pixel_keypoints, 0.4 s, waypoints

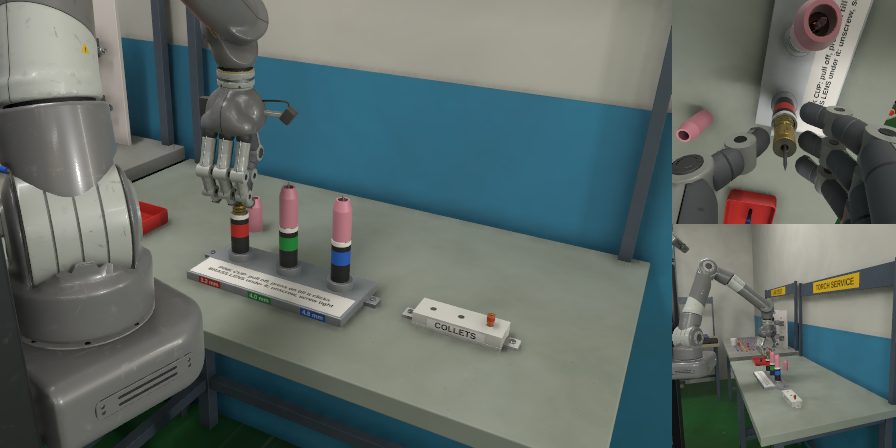R -166 -61 1145, -4 91 41, -32 38 -87, 27, tips 0 -26 176, 30 23 178, 0 24 179, -30 24 178. Camera 570, 3 -91 -41

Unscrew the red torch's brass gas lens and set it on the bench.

R401343500407439497397451502t500504500i500495500m500496500r500494500
